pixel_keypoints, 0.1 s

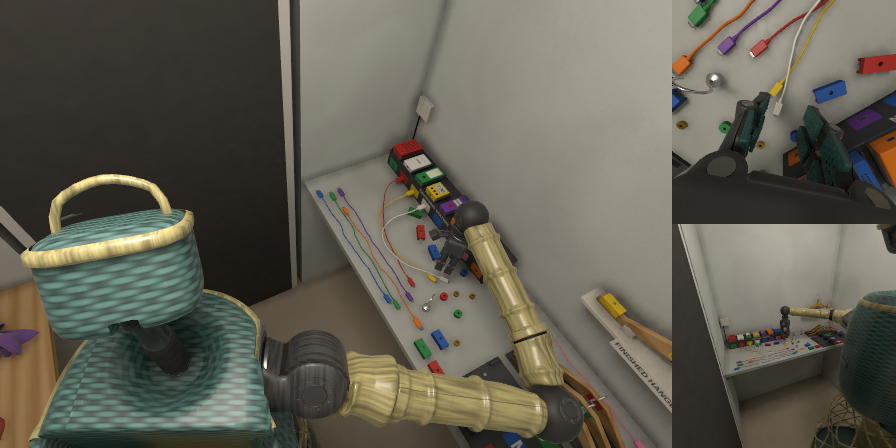R 342 113 1272, -6 57 82, 43 -72 54, 46. Base. Camera 1180, 6 -58 -81

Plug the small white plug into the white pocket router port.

R619535520604577519611554518 B500500500
